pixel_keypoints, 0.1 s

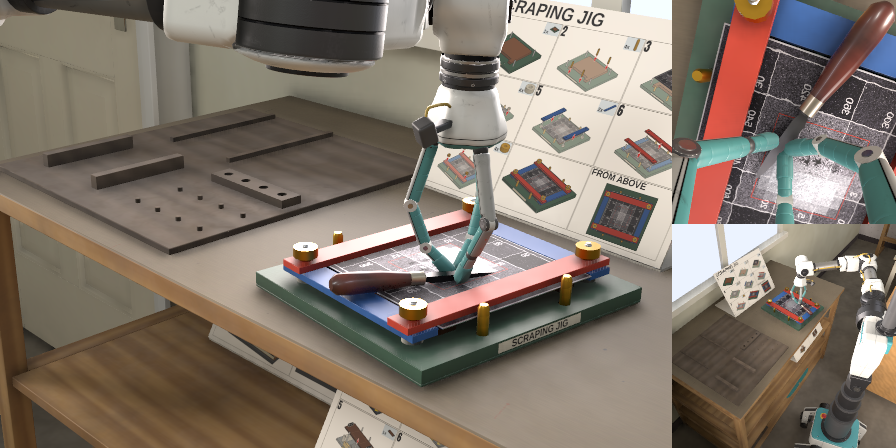R 128 48 1153, -3 94 35, -41 -33 85, 5, tips 0 -12 199, 2 6 198, -7 5 198. Base. Camera 508, 0 -93 -36

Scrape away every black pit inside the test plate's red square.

R597395534597554534584546527t500506499i496493498m505496499 B500500500
